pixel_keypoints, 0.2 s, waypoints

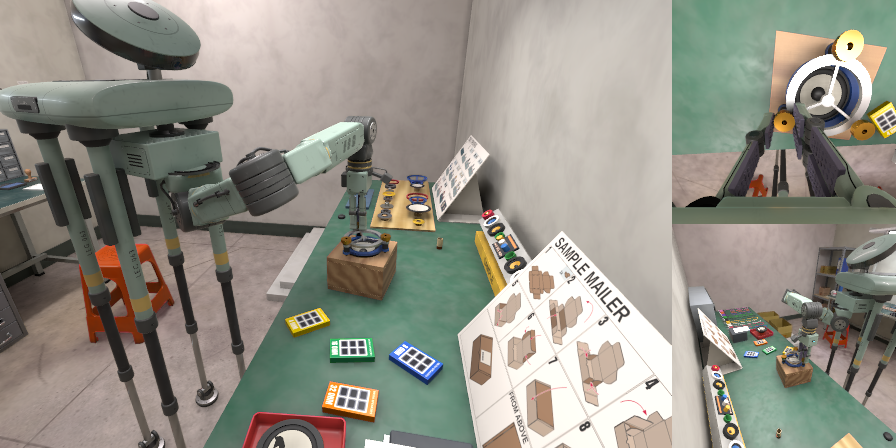R 65 -8 966, 2 92 39, -26 39 -88, 24. Base. Camera 533, -2 -92 -40

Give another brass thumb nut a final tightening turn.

R523432500523492489522496511 B500500500
